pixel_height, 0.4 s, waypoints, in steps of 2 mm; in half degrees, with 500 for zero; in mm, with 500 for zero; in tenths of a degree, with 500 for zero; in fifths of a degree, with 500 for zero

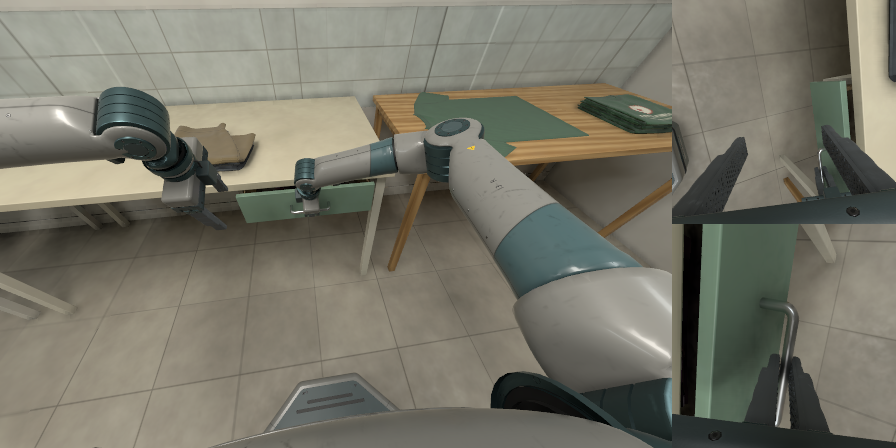R -91 592 592, -7 92 39, 14 40 -91, 12. L -278 375 392, -5 93 37, -13 -38 92, 90. Base. Head -8 48. Camera 1306, 0 75 67, 100 0 0

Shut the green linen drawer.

R311209357501502500488 L220205465 B500500500
